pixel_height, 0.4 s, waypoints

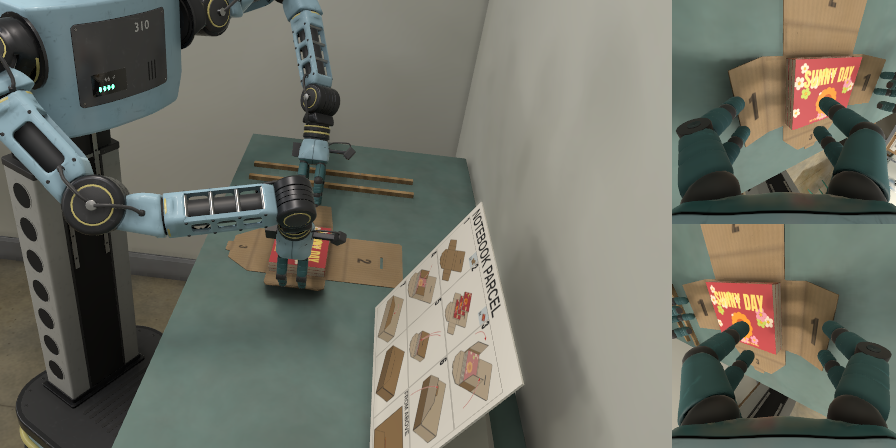R -10 731 1006, 4 87 49, -7 49 -87, 75, tips 19 -44 131, 19 48 131, -19 48 131, -19 -44 131. L 7 732 1238, -4 87 -49, -7 -49 -87, 77, tips 19 44 131, 19 -49 131, -19 -48 131, -19 43 131. Base. Camera 801, 5 54 84, 100 -9 0

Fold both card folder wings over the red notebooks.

R295256076501500500490t500500500i500489500m500489500r500500500 L309196075499500500489t500500500i500512500m500505500r500500500
